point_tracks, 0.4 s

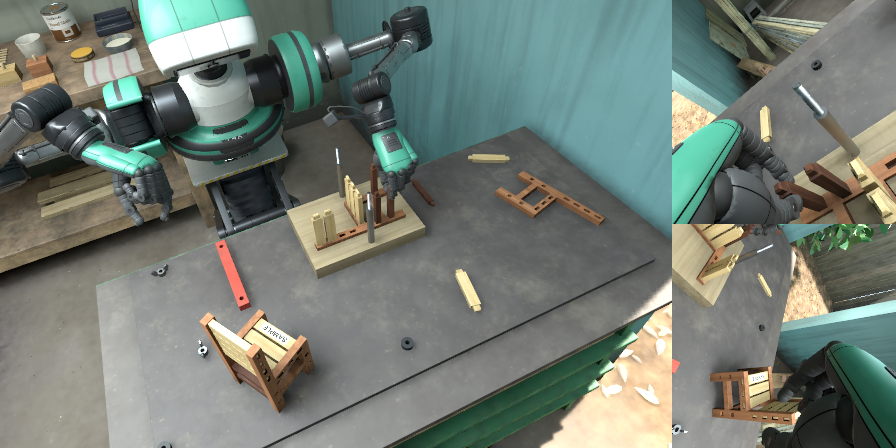R -310 -15 768, 15 94 31, 99 -16 1, 15, tips 15 26 125, 15 68 125, 7 43 74, -9 40 66, -21 39 60. L 118 -71 1004, 10 68 73, -39 -64 66, 2, tips 15 -34 124, 16 -57 125, 7 -45 63, -10 -43 56, -22 -42 51. Base. Camera 843, -9 -67 -74
0: (128.9, 143.0, 0.731)
1: (139.5, 215.9, 0.768)
2: (160.1, 212.5, 0.768)
3: (0.015, 0.026, 0.125)
4: (0.015, 0.068, 0.125)
5: (0.007, 0.043, 0.074)
6: (-0.009, 0.040, 0.066)
7: (-0.021, 0.039, 0.060)
10: (388.2, 146.6, 0.917)
11: (386.8, 187.6, 1.011)
12: (391.4, 193.5, 0.997)
13: (0.015, -0.034, 0.124)
14: (0.016, -0.057, 0.125)
15: (0.007, -0.045, 0.063)
16: (-0.010, -0.043, 0.056)
17: (-0.022, -0.042, 0.051)
base: (0.000, 0.000, 0.000)

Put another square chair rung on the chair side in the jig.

0: (128.9, 143.0, 0.731)
1: (139.6, 215.8, 0.768)
2: (160.1, 212.5, 0.768)
5: (0.007, 0.043, 0.073)
10: (388.3, 147.9, 0.920)
11: (387.0, 189.0, 1.013)
12: (391.3, 194.5, 1.000)
13: (0.017, -0.040, 0.122)
14: (0.017, -0.051, 0.123)
16: (-0.010, -0.042, 0.056)
17: (-0.022, -0.042, 0.050)
